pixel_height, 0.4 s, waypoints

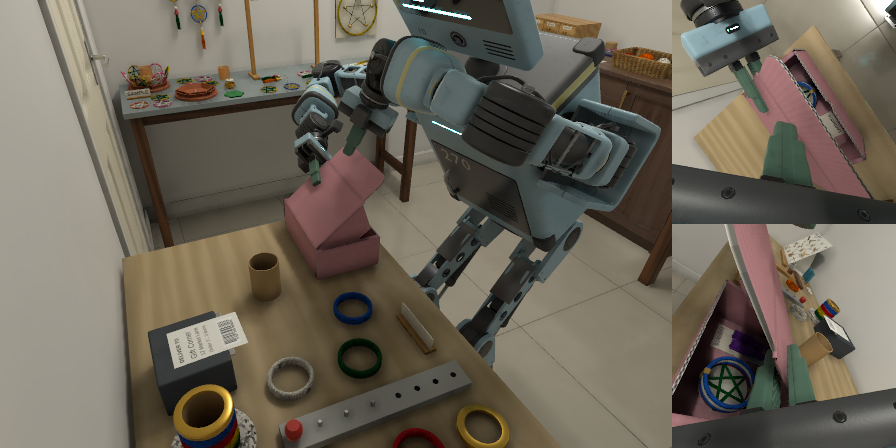R -40 498 907, 11 24 -97, -56 -79 -25, 9. L 29 404 890, -38 92 12, 81 39 -45, 0. Base. Camera 626, 0 56 83, 100 0 0

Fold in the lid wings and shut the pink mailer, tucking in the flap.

R318182127500500499492 L350151216500500500501 B500500500
